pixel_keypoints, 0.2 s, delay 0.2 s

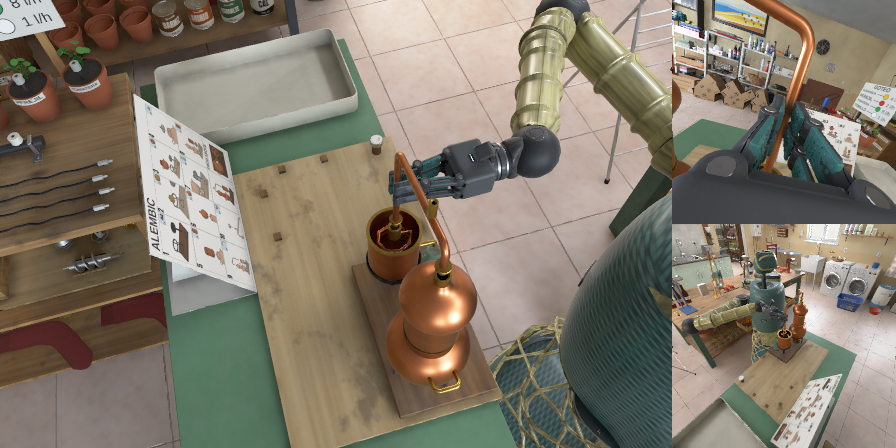R 107 -61 905, -96 26 -9, -26 -81 52, 11. Camera 1903, -6 -52 -85

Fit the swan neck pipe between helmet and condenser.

R631426516565459519562445513
